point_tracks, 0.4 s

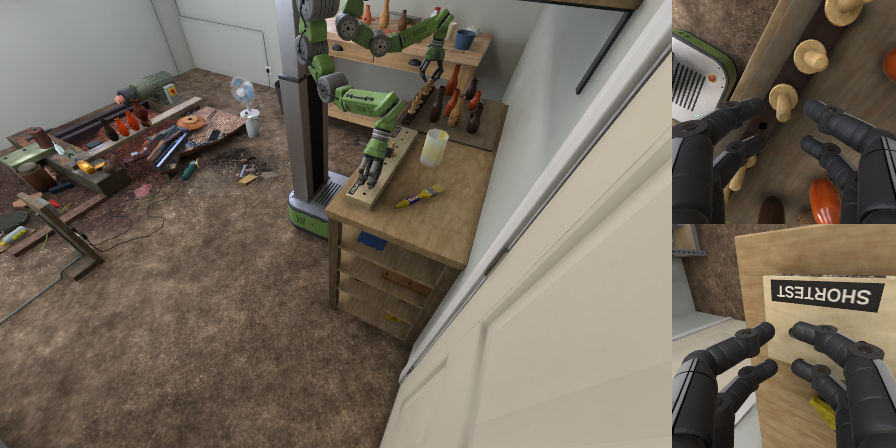R 108 -144 981, -25 90 36, 40 -24 89, 13, tips 19 -15 147, 18 15 147, -18 14 147, -18 -14 147. L 496 -776 1487, -1 66 75, 100 -2 3, 31, tips 18 24 147, 18 -24 146, -18 -23 147, -18 24 147. Base. Camera 1514, 1 -66 -75
0: (376.1, 147.8, 0.938)
1: (364.5, 182.5, 0.966)
2: (367.3, 181.4, 0.995)
3: (0.019, -0.015, 0.147)
4: (0.018, 0.015, 0.147)
5: (-0.018, 0.014, 0.147)
6: (-0.018, -0.014, 0.147)
10: (434.6, 51.6, 1.397)
11: (433.1, 76.9, 1.488)
12: (423.5, 76.9, 1.487)
13: (0.018, 0.024, 0.147)
14: (0.018, -0.024, 0.146)
15: (-0.018, -0.023, 0.147)
16: (-0.018, 0.024, 0.147)
base: (0.000, 0.000, 0.000)

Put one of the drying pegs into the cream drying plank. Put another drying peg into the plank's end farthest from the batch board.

0: (375.7, 147.7, 0.935)
1: (363.9, 182.5, 0.964)
2: (366.9, 181.3, 0.994)
4: (0.018, 0.014, 0.147)
10: (434.6, 51.6, 1.397)
11: (433.1, 76.9, 1.488)
12: (423.6, 77.0, 1.487)
13: (0.019, 0.024, 0.147)
14: (0.018, -0.024, 0.147)
15: (-0.018, -0.024, 0.147)
16: (-0.018, 0.023, 0.147)
